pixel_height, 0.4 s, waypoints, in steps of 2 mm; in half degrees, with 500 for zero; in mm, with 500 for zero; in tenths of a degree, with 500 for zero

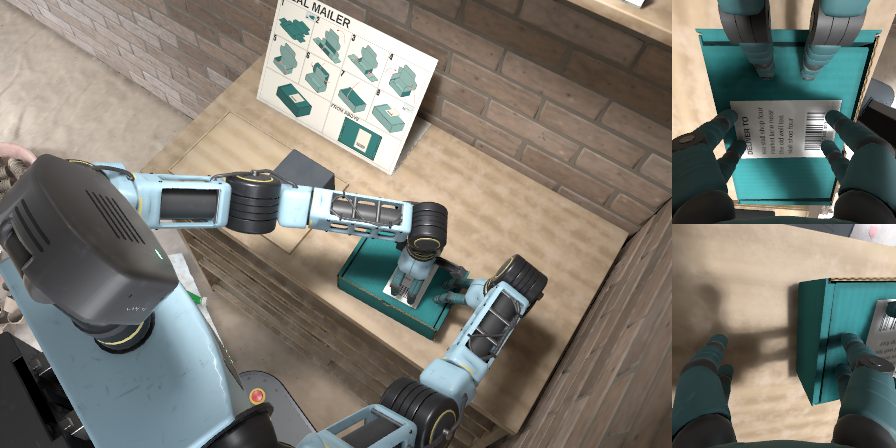R 260 1122 398, -18 98 11, -83 -21 51, 112, tips 18 -66 131, 19 66 131, -19 66 131, -19 -66 131. L 151 1106 468, 0 100 1, -52 1 -85, 89, tips 19 50 131, 19 -55 131, -19 -50 131, -19 50 131. Base. Camera 1989, -1 88 47, 100 1 0

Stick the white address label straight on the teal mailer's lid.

R475306458499500499500t500500500i500500500m500495502r500500500 L409264465499500501497i500503501m500500500r500500500
